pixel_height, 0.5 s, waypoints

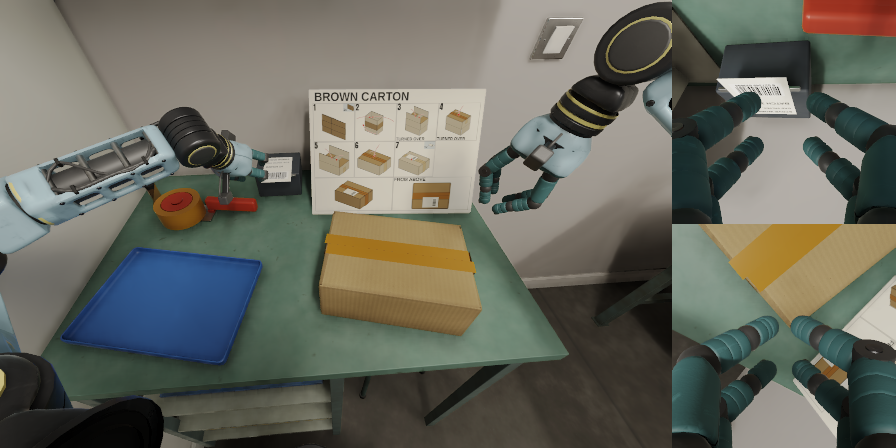R 260 285 339, -21 97 12, -68 -23 70, 7, tips 19 -11 131, 19 13 131, -19 14 132, -19 -14 132. L -198 370 536, 11 73 68, -99 6 9, 30, tips 19 23 131, 19 -23 131, -19 -23 131, -19 23 131. Base. Head 18 46. Camera 507, 0 72 70, 100 0 0

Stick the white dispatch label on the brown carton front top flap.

R504192227496441477496t500501500i500498500m500497500r500503500 L260172130514444433501t500500500i500500500m500500500r500500500 B500500500
